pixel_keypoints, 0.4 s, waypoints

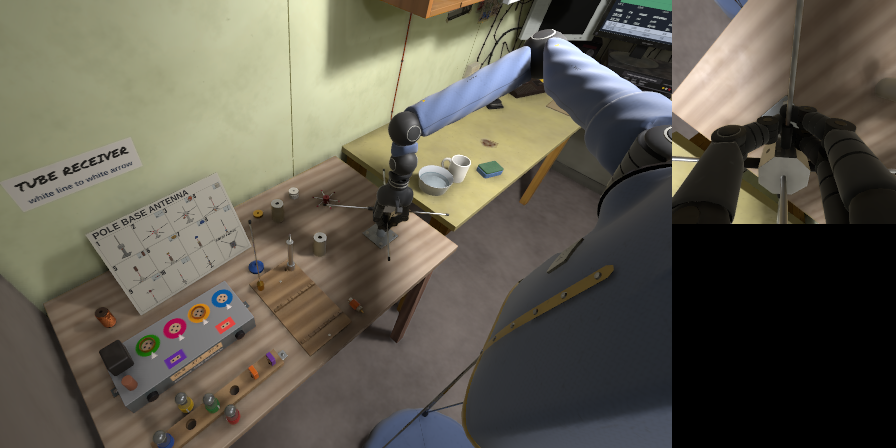R 173 0 1215, -6 66 75, -100 -7 -2, 0, tips 0 -5 174, 15 4 175, -15 5 177. Base. Camera 1837, 6 -67 -74

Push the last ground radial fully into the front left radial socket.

R557458495553497496547496496t500499500i500501500m500501500 B500500500
